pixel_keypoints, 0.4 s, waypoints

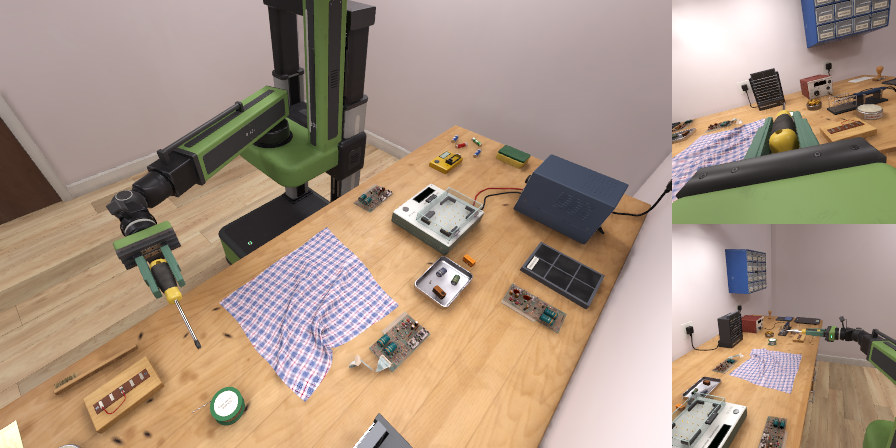R -324 117 627, 61 62 -50, -79 41 -45, 33. Camera 646, 3 -71 -70

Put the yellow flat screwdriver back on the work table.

R322552552351602550330618559
